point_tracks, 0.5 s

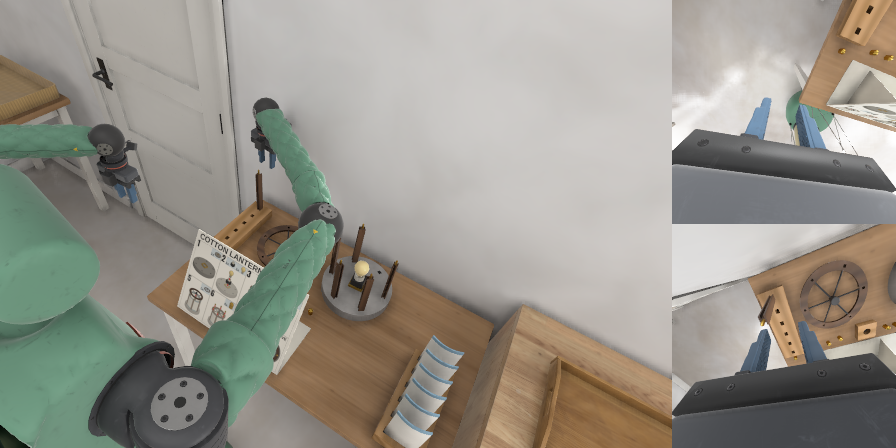R -252 -228 1428, -12 68 73, 79 50 -34, 40. L -650 -88 1215, -12 68 73, 89 39 -22, 36. Base. Camera 1981, 11 -68 -73
0: (265.7, 133.2, 1.341)
1: (260.2, 157.2, 1.439)
2: (272.2, 164.6, 1.418)
10: (115.4, 164.7, 1.128)
11: (133.7, 198.3, 1.209)
12: (119.8, 191.6, 1.221)
base: (0.000, 0.000, 0.000)

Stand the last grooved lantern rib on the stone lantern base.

0: (256.8, 136.5, 1.377)
1: (251.5, 160.0, 1.473)
2: (264.1, 166.5, 1.456)
10: (115.5, 164.7, 1.128)
11: (133.9, 198.3, 1.209)
12: (119.9, 191.6, 1.221)
